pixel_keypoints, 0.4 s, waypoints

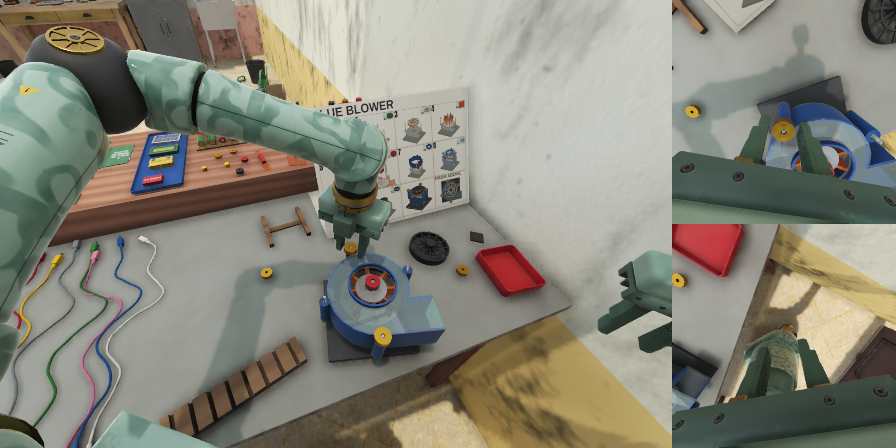R 391 145 349, 0 70 72, 84 39 -38, 34. L 29 45 505, 0 69 72, 89 34 -32, 34. Base. Head 15 46. Camera 527, 0 -70 -72

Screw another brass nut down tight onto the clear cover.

R873590500 L517463499519534515509533483 B500500500
